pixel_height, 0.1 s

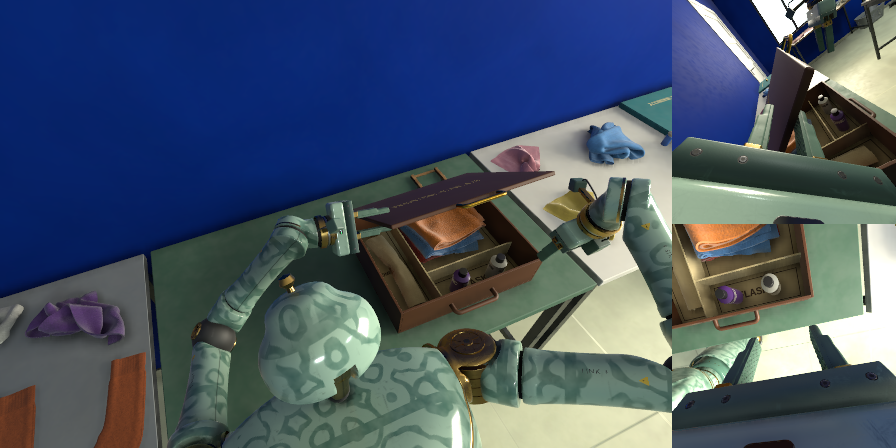R 453 690 508, -10 97 23, 93 0 37, 64. L 77 631 559, 95 10 30, 12 75 -65, 28. Base. Camera 924, -3 75 66, 100 5 0

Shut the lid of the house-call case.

R556249234 L385225281505502505499 B500500500
